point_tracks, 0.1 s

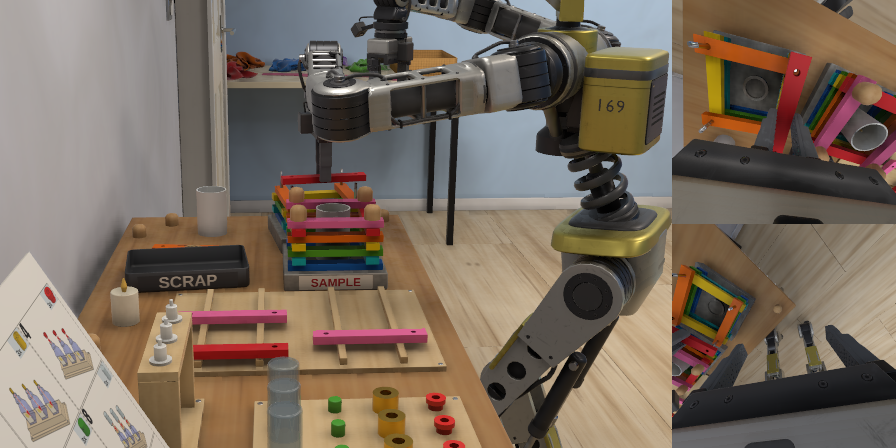R 107 -254 1835, -1 96 28, 50 -24 83, 110. L -23 -93 1664, 0 96 28, 21 27 -94, 21. Base. Camera 509, 1 -96 -28
0: (389.3, 37.0, 1.802)
1: (372.9, 101.5, 1.781)
2: (401.9, 93.6, 1.889)
10: (322.7, 107.1, 1.631)
11: (324.9, 174.8, 1.645)
12: (320.5, 169.9, 1.683)
base: (0.000, 0.000, 0.000)

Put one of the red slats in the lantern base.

0: (389.3, 37.1, 1.802)
1: (373.0, 101.5, 1.781)
2: (401.9, 93.7, 1.890)
10: (322.7, 108.8, 1.631)
11: (323.8, 175.2, 1.655)
12: (321.6, 172.8, 1.674)
